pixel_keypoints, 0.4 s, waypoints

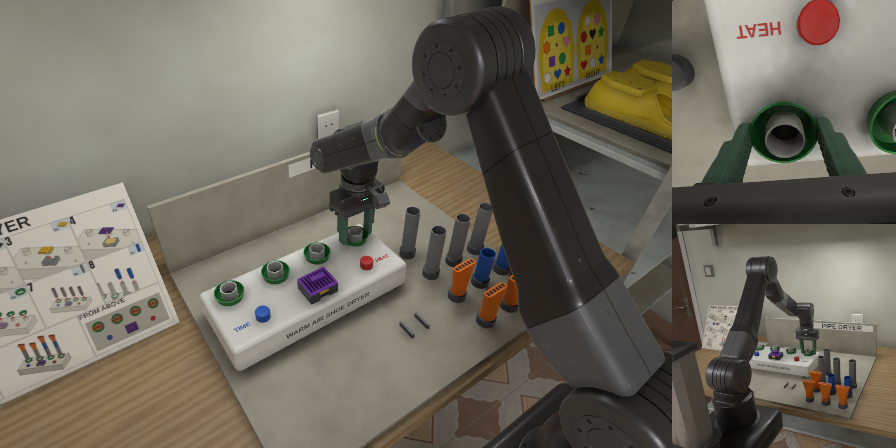R 43 20 989, -1 78 63, -83 34 -44, 56. Base. Camera 743, 0 -77 -63

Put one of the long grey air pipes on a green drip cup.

R520445501534502504501523497
